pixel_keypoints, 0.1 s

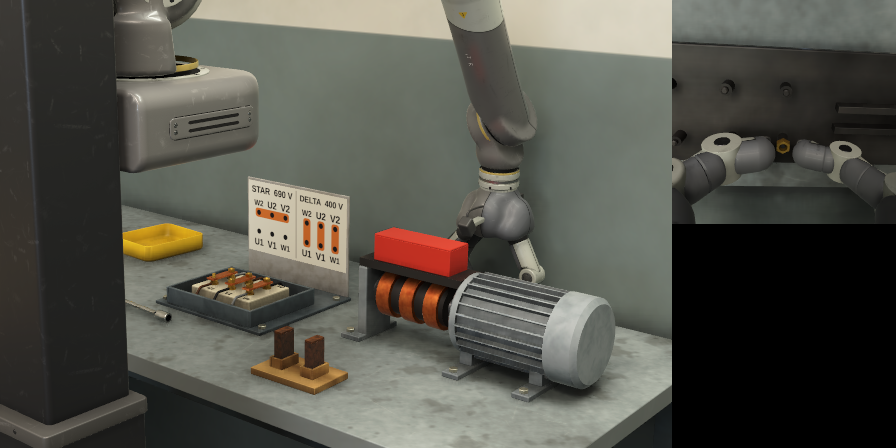R 242 111 1724, 0 95 31, -77 -20 61, 12, tips 0 -19 158, 30 122 159, 0 17 160, -30 122 160. Base. Camera 573, 1 -97 -26

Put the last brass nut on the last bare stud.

R659495500662608501648602499t500505500i500503498m500495500r500504496 B500500500
